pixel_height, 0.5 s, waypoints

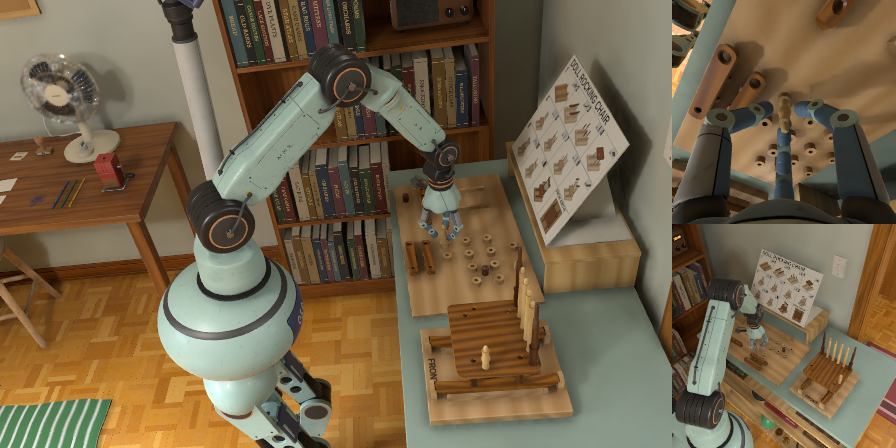R 117 1101 1279, 0 100 1, 98 0 19, 29, tips 0 -23 146, 19 11 146, -20 11 146. Base. Camera 1165, -9 63 77, 99 15 0

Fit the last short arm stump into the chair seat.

R442230065499501500485t500508500i493496500m507496500 B500500500
